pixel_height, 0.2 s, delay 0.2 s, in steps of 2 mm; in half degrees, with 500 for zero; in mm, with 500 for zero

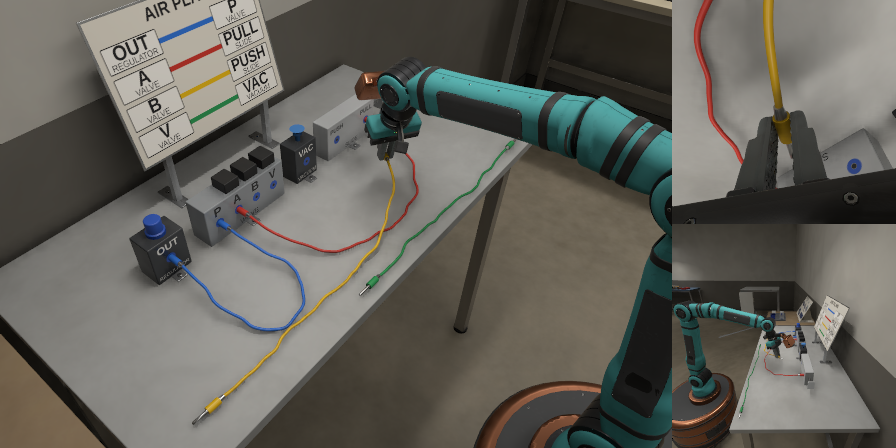R 110 744 1017, -9 95 29, -95 1 -31, 13. Camera 1697, 0 69 72, 100 1 0

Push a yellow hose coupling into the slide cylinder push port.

R366145474500459501488
